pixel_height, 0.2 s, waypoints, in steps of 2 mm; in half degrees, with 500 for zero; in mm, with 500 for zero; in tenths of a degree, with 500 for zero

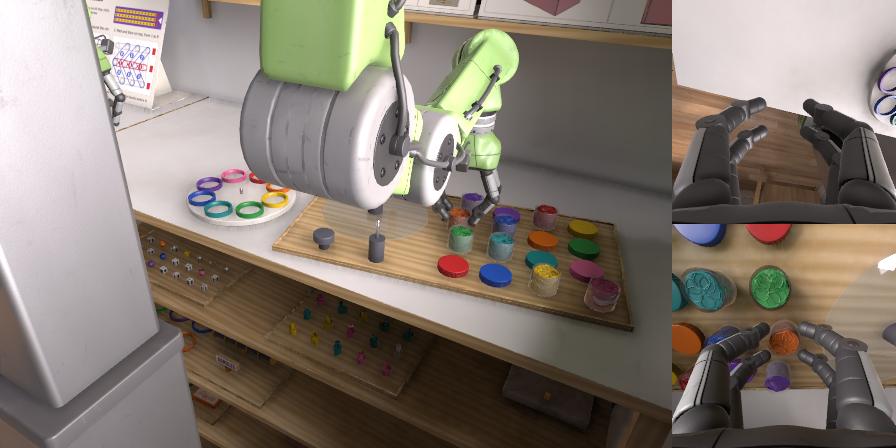R 219 434 765, 0 100 0, -93 0 36, 30, tips 18 -23 147, 18 23 147, -18 24 147, -18 -25 147. L -463 342 950, 0 100 0, 96 0 -29, 40, tips 18 28 147, 18 -28 147, -18 -28 146, -18 28 147. Base. Camera 1277, 0 52 86, 100 -1 0

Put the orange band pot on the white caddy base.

R459212419500500500488t500506500i500495500m500495500r500505500 L094119467500500500501t500500500i500500500m500500500r500501500 B500500500
